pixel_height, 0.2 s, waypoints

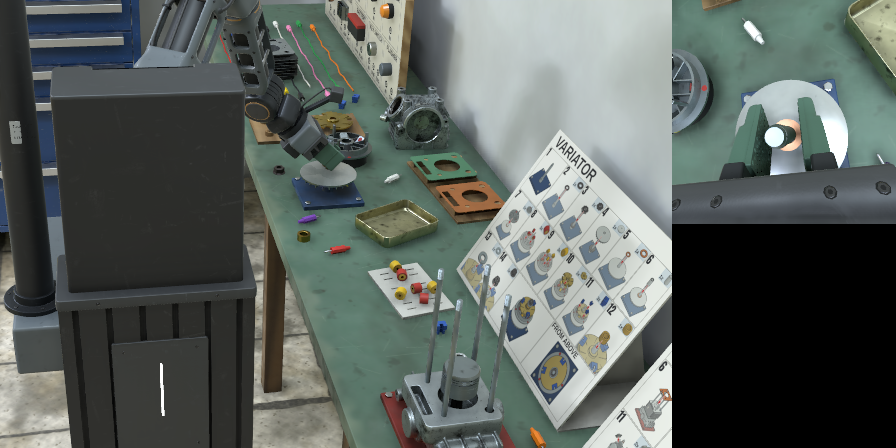R 39 862 1750, 71 69 17, 24 0 -97, 26. Base. Camera 946, 3 50 87, 100 -6 0

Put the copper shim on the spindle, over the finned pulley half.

R330157080500500500474 B500500500
